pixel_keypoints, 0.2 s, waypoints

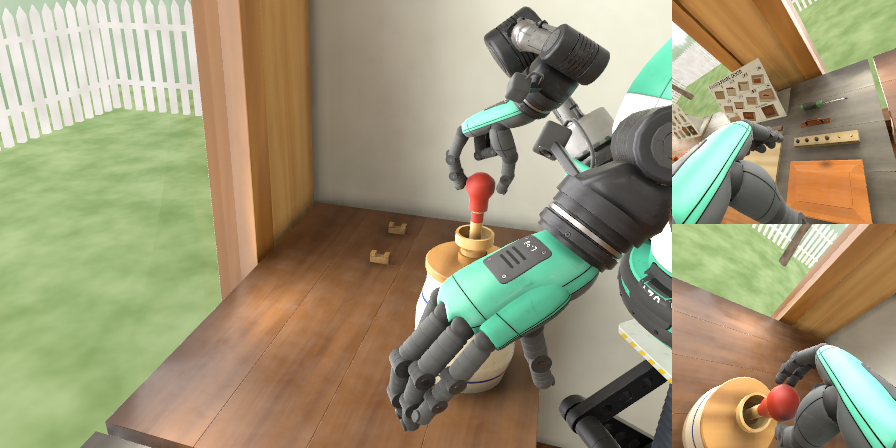R 210 -59 872, 1 90 43, -73 -29 62, 43, tips 1 17 122, 25 72 124, 6 77 125, -10 42 56, -22 41 51. L 109 126 469, 1 91 43, 98 -8 16, 96, tips 15 12 123, 21 -106 124, 4 -106 125, -13 -107 122, -28 -104 102. Base. Camera 652, -1 -91 -42

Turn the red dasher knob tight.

R649316498669448487614425507t511486502i499518501m500516501r500499505l501499504 L651537501 B500500500
